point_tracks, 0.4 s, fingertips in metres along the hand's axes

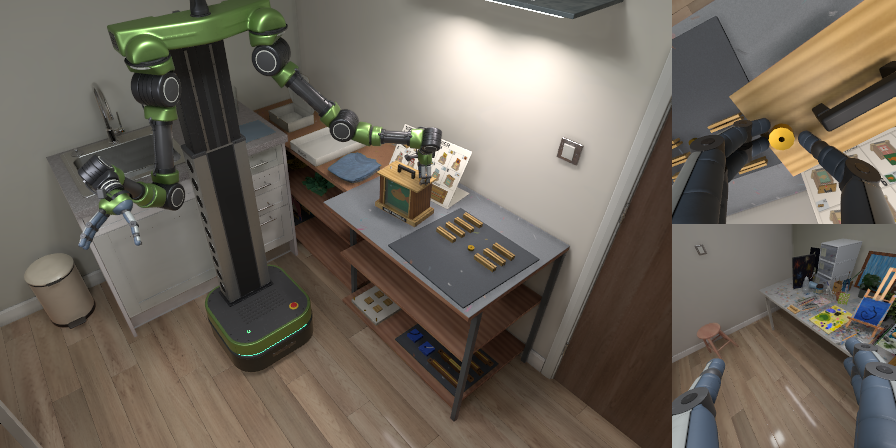R -620 49 1304, 5 93 -36, -100 5 0, 126, tips 0 -75 146, 12 74 147, -12 74 147. L 366 -192 2004, 4 78 63, -11 -62 78, 30, tips 0 24 146, 12 -23 147, -12 -23 147. Base. Camera 1331, -4 -78 -63
0: (115.4, 200.9, 1.348)
1: (136.7, 239.4, 1.305)
2: (83.7, 242.1, 1.304)
3 thumb: (0.000, -0.075, 0.146)
4 index: (0.012, 0.074, 0.147)
5 middle: (-0.012, 0.074, 0.147)
10: (423.7, 153.0, 1.928)
11: (419.9, 174.4, 2.023)
12: (423.0, 180.9, 1.984)
13 thumb: (0.000, 0.024, 0.146)
14 index: (0.012, -0.023, 0.147)
15 middle: (-0.012, -0.023, 0.147)
base: (0.000, 0.000, 0.000)

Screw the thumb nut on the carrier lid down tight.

0: (115.3, 201.0, 1.347)
1: (136.7, 239.5, 1.304)
2: (83.7, 242.2, 1.304)
10: (424.0, 153.1, 1.929)
11: (420.5, 175.2, 2.019)
12: (422.8, 180.3, 1.989)
13 thumb: (0.000, 0.018, 0.146)
14 index: (0.012, -0.018, 0.147)
15 middle: (-0.012, -0.017, 0.147)
